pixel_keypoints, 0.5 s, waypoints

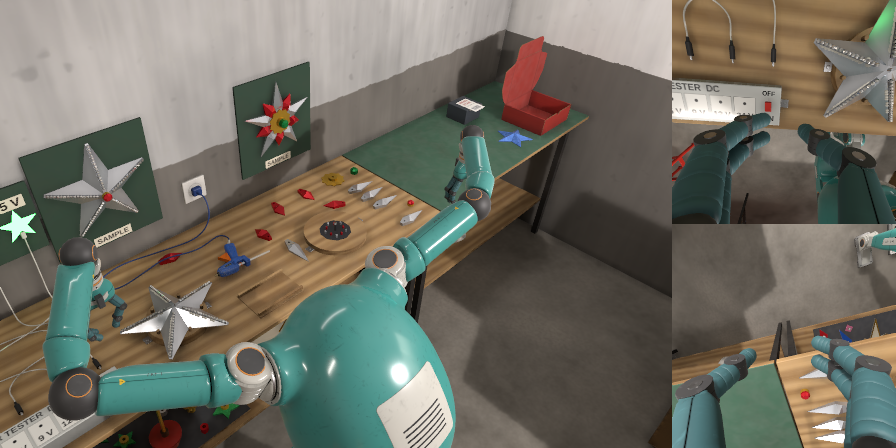R 427 -93 1873, -1 78 62, -85 32 -42, 61, tips 0 -40 146, 12 38 147, -12 38 147. L -548 247 1304, -1 78 62, 71 -43 56, 30, tips 0 24 146, 12 -23 147, -12 -23 147. Base. Camera 1223, 2 -78 -62

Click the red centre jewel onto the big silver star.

R628414502632453502614464502t500500500i500500500m500500500 L259599501282642503260661500t500500500i500500500m500500500 B517440596
